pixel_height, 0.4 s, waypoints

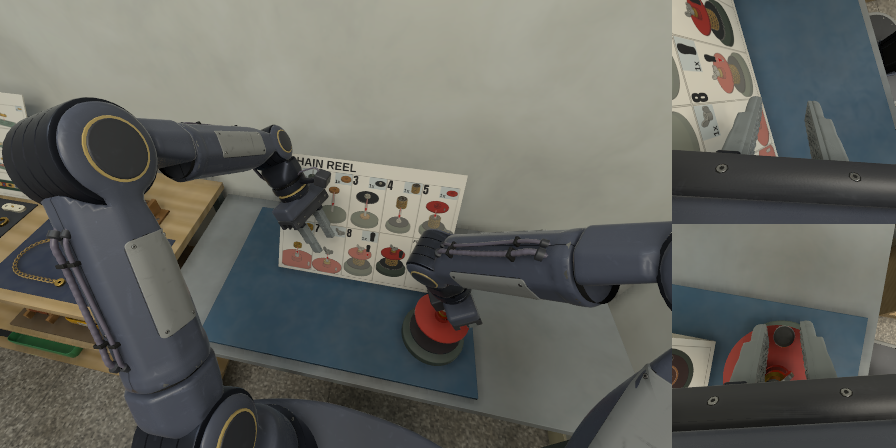R 259 585 284, 50 87 3, 5 0 -100, 27. L -29 537 431, 43 86 -27, -53 0 -85, 38. Base. Camera 728, 0 75 66, 100 0 0

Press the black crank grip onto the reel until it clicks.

R468298208500500500533 L321239191 B500500500
